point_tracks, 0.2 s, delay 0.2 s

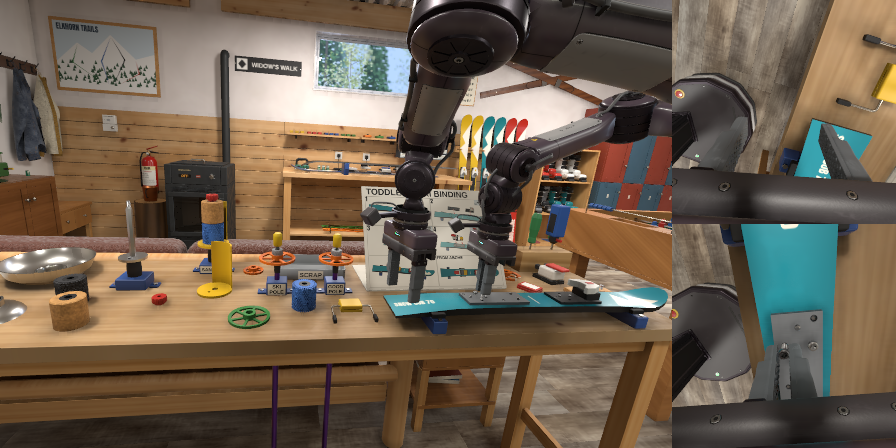R 336 145 752, -6 97 24, -14 -25 96, 9. L 128 121 633, -6 97 24, -34 -24 91, 68. Base. Camera 385, 6 -97 -24
0: (491.5, 235.9, 0.723)
1: (486.2, 289.3, 0.738)
2: (479.0, 283.7, 0.766)
10: (408.6, 225.6, 0.605)
11: (390.3, 277.1, 0.673)
12: (414.5, 296.3, 0.593)
base: (0.000, 0.000, 0.000)

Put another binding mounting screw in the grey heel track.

0: (490.6, 240.2, 0.726)
1: (484.3, 292.4, 0.745)
2: (479.3, 288.5, 0.765)
10: (408.8, 225.5, 0.605)
11: (390.5, 277.0, 0.673)
12: (414.7, 296.2, 0.594)
